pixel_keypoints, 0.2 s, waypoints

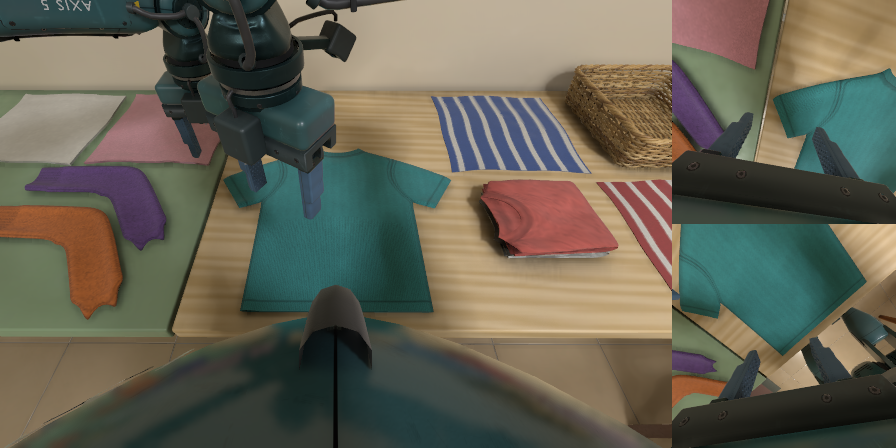R -58 -36 349, 0 61 79, 85 42 -33, 66. L -191 -126 530, -1 63 78, 100 0 1, 79. Base. Head 0 52. Camera 424, 0 -62 -79

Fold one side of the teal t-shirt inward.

R425326510420446511472497503 L365287511416390509360389509 B500500500 E501500
